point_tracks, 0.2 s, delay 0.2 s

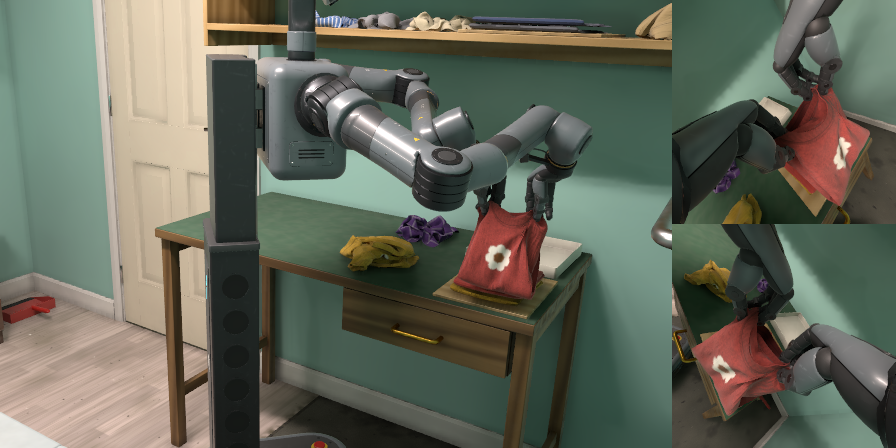R 446 -19 1482, -2 96 29, 1 -29 96, 0, tips 17 46 121, 25 60 125, 6 58 124, -13 53 121. L 347 -35 1536, -2 95 30, -84 15 -53, 1, tips 19 -40 122, 25 -59 126, 6 -55 124, -13 -50 121. Base. Camera 637, 3 -96 -29
0: (541.7, 161.2, 1.448)
1: (537.1, 215.6, 1.473)
2: (534.5, 213.2, 1.492)
3: (0.017, 0.046, 0.121)
4: (0.025, 0.060, 0.125)
5: (0.006, 0.058, 0.124)
6: (-0.013, 0.053, 0.121)
10: (490.7, 156.5, 1.500)
11: (482.7, 208.4, 1.530)
12: (489.1, 207.2, 1.541)
13: (0.019, -0.040, 0.122)
14: (0.025, -0.059, 0.126)
15: (0.006, -0.055, 0.124)
16: (-0.013, -0.050, 0.121)
base: (0.000, 0.000, 0.000)

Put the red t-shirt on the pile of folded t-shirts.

0: (531.9, 160.2, 1.478)
1: (527.3, 213.5, 1.503)
2: (525.3, 211.1, 1.522)
3: (0.021, 0.067, 0.110)
4: (0.024, 0.042, 0.118)
5: (0.006, 0.050, 0.120)
10: (482.9, 155.0, 1.533)
11: (475.3, 205.8, 1.563)
12: (481.6, 204.8, 1.573)
13: (0.021, -0.066, 0.110)
14: (0.023, -0.038, 0.116)
15: (0.006, -0.048, 0.121)
